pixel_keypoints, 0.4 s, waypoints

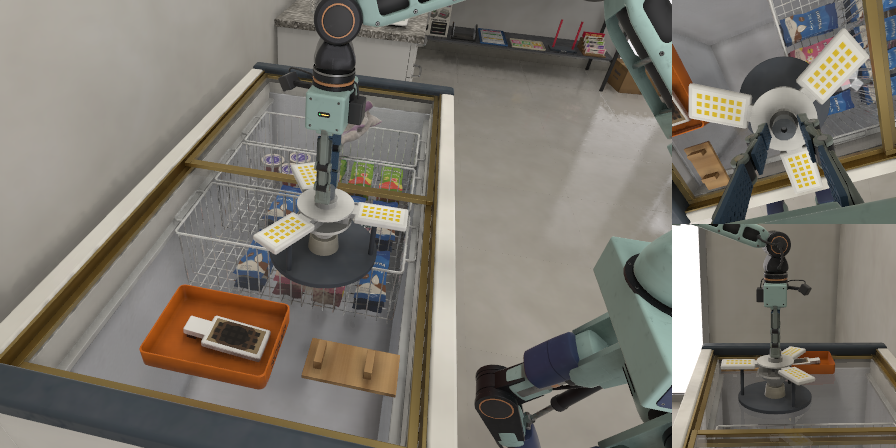R -16 -70 810, -6 78 62, 25 -59 77, 42. Base. Camera 605, 6 -78 -62

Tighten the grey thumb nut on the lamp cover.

R494346501487448512493431491 B500500500
